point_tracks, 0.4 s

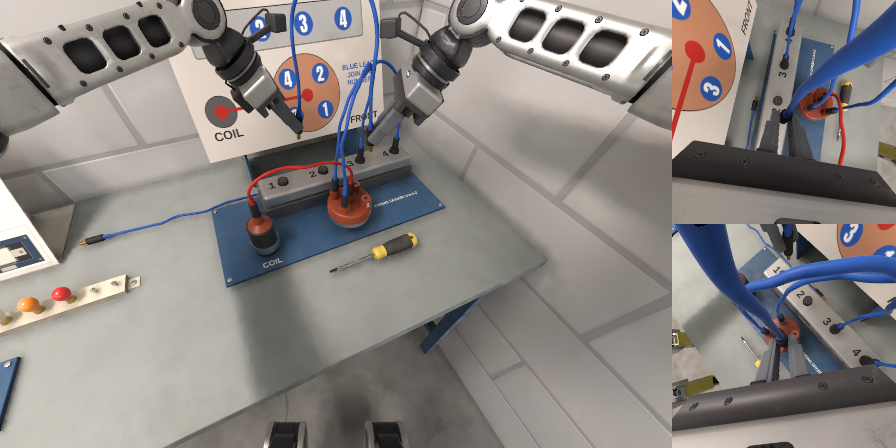R 72 -163 484, -53 50 68, 9 -77 64, 13. L -81 -195 515, 50 37 78, 38 71 -59, 13. Base. Head 0 50. Camera 1295, 0 -64 -77
0: (425.8, 74.7, 0.402)
1: (375.0, 138.1, 0.473)
2: (375.0, 128.0, 0.494)
10: (245.8, 70.9, 0.422)
11: (295.6, 126.2, 0.506)
12: (290.5, 117.8, 0.525)
base: (0.000, 0.000, 0.000)
head: (-0.001, 0.879)

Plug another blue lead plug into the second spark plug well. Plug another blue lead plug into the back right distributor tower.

0: (411.9, 103.9, 0.453)
1: (363.4, 151.8, 0.525)
2: (363.8, 145.8, 0.537)
10: (273.2, 97.9, 0.477)
11: (316.7, 138.1, 0.563)
12: (313.3, 133.2, 0.575)
head: (0.000, 0.876)
